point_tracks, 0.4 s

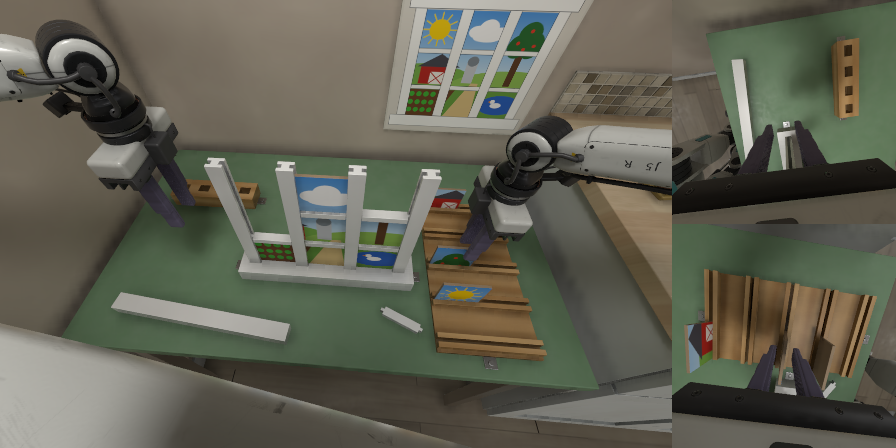R 277 48 599, 0 60 80, -8 79 -60, 30. L -281 -26 523, 0 60 80, 8 -80 60, 40. Base. Head 13 53. Camera 1341, 0 -60 -80
0: (493.6, 208.7, 0.503)
1: (466.1, 236.1, 0.614)
2: (470.9, 256.3, 0.584)
10: (144.9, 156.9, 0.427)
11: (186.4, 196.7, 0.541)
12: (173.2, 222.0, 0.505)
base: (0.000, 0.000, 0.000)
head: (0.227, 0.926)

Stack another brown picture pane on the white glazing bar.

0: (491.5, 212.6, 0.511)
1: (466.0, 244.7, 0.612)
2: (467.8, 252.8, 0.600)
10: (145.0, 156.8, 0.427)
11: (186.4, 196.6, 0.541)
12: (173.2, 222.0, 0.505)
head: (0.225, 0.926)
